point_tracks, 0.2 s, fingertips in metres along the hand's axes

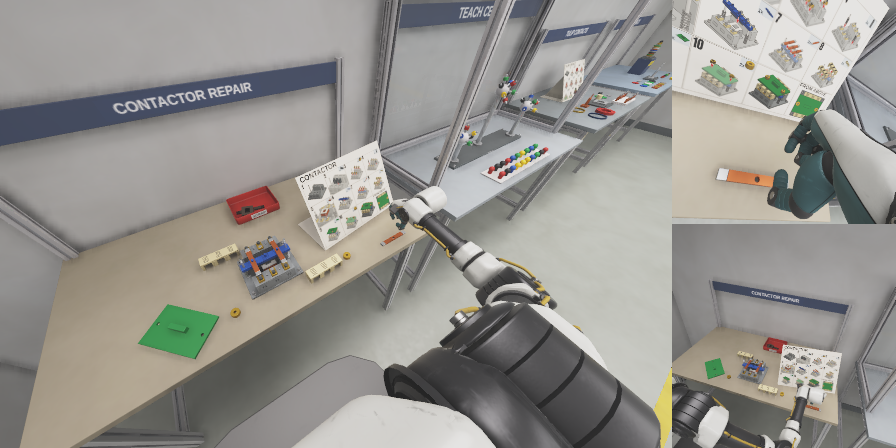R 229 -4 865, -2 69 72, -27 -70 66, 12, tips 17 27 106, 17 66 107, 7 43 74, -10 40 66, -22 39 59. Base. Head -32 46. Camera 709, 0 -69 -72
0: (401.7, 198.1, 0.778)
1: (396.2, 225.0, 0.854)
2: (392.4, 219.2, 0.876)
3 thumb: (0.017, 0.027, 0.106)
4 index: (0.017, 0.066, 0.107)
5 middle: (0.007, 0.043, 0.074)
6 ring: (-0.010, 0.040, 0.066)
7 little: (-0.022, 0.039, 0.059)
base: (0.000, 0.000, 0.000)
head: (-0.550, 0.801)

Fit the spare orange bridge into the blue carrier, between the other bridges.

0: (401.8, 199.4, 0.784)
1: (397.6, 226.0, 0.860)
2: (392.4, 220.3, 0.881)
3 thumb: (0.017, 0.026, 0.106)
4 index: (0.017, 0.067, 0.107)
7 little: (-0.021, 0.039, 0.060)
